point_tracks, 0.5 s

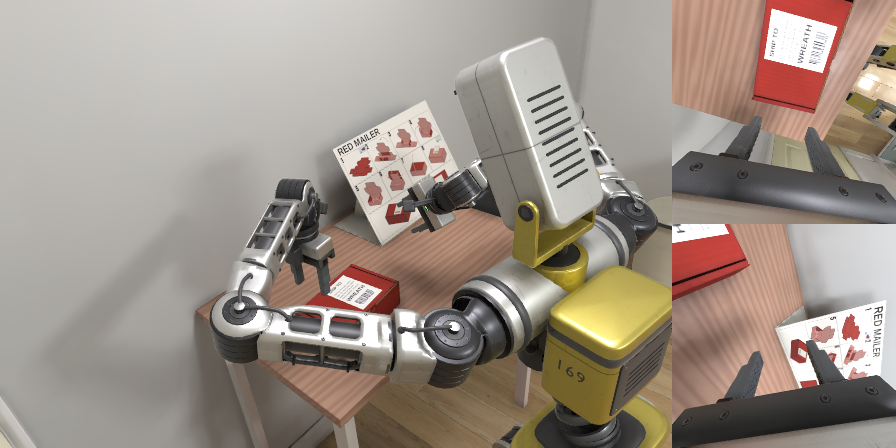R 177 -19 1246, -38 26 89, -47 -88 6, 60. L -49 122 1068, 13 83 54, 78 25 -58, 60. Base. Camera 843, -12 -84 -53
0: (436.3, 200.3, 1.139)
1: (416.9, 229.9, 1.243)
2: (400.8, 200.6, 1.248)
10: (301.8, 234.1, 1.003)
11: (326.0, 288.5, 1.045)
12: (296.8, 276.1, 1.091)
base: (0.000, 0.000, 0.000)

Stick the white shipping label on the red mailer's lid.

done
